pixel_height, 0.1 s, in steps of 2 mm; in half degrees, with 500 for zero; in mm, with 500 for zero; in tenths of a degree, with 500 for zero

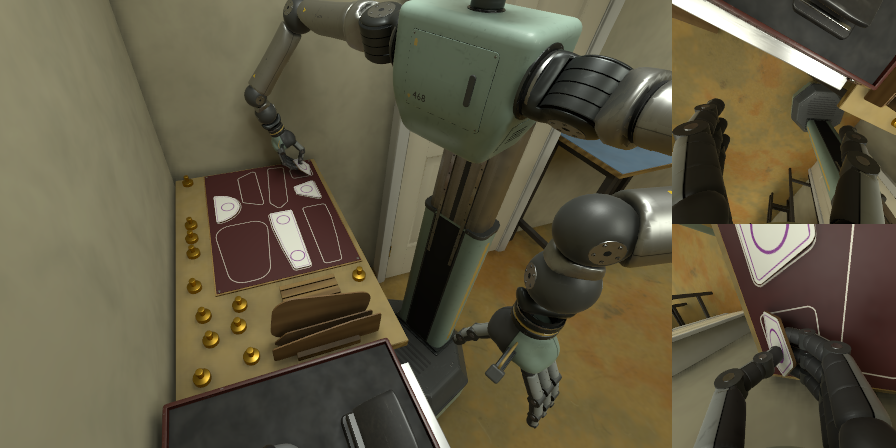R -140 776 1207, 42 90 6, -90 43 -12, 0, tips 0 -9 144, 23 7 146, 0 7 146, -23 7 146. L 271 560 266, 1 100 1, -63 0 78, 126, tips 0 76 145, 23 -74 147, 0 -74 147, -23 -74 147. Base. Camera 1676, 1 67 74, 100 -2 0

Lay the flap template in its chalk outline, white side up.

R297162449500500500500t500508497i500495498m500495498r500495498 L498370558 B500500500
